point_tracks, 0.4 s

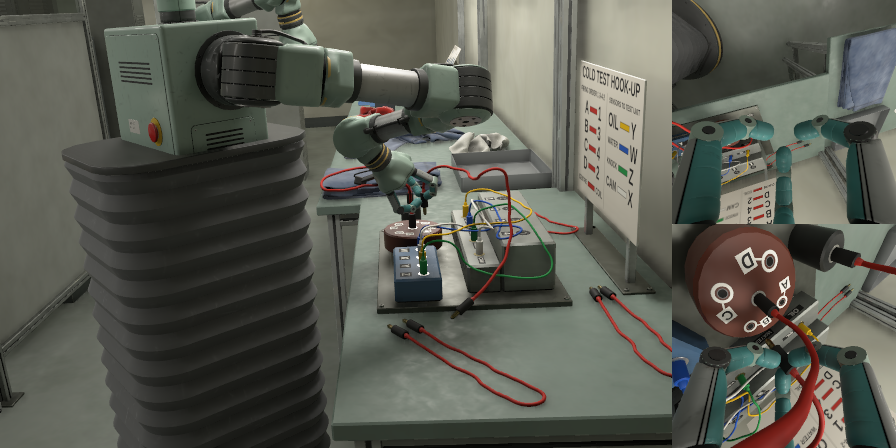R 192 -55 1551, 66 51 56, 54 -83 12, 13, tips 0 -13 131, 13 6 132, -15 7 132. L -66 -346 1751, 25 85 46, -29 -39 88, 25, tips 0 21 133, 18 -11 133, -18 -10 132. Base. Camera 561, -8 -95 -29
0: (388.9, 167.7, 1.484)
1: (418.6, 204.1, 1.549)
2: (426.5, 191.7, 1.553)
3: (0.000, -0.013, 0.131)
4: (0.013, 0.006, 0.132)
5: (-0.015, 0.007, 0.132)
10: (294.8, 36.5, 1.696)
11: (306.1, 81.6, 1.771)
12: (310.8, 85.5, 1.732)
13: (0.000, 0.021, 0.133)
14: (0.018, -0.011, 0.133)
15: (-0.018, -0.010, 0.132)
base: (0.000, 0.000, 0.000)

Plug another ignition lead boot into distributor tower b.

0: (389.5, 178.2, 1.491)
1: (420.8, 211.4, 1.556)
2: (425.6, 203.8, 1.559)
3: (0.000, -0.009, 0.128)
4: (0.003, 0.002, 0.126)
5: (-0.005, 0.003, 0.126)
10: (294.9, 36.4, 1.696)
11: (306.2, 81.5, 1.771)
12: (310.9, 85.4, 1.731)
13: (0.000, 0.021, 0.132)
14: (0.018, -0.011, 0.132)
15: (-0.018, -0.011, 0.132)
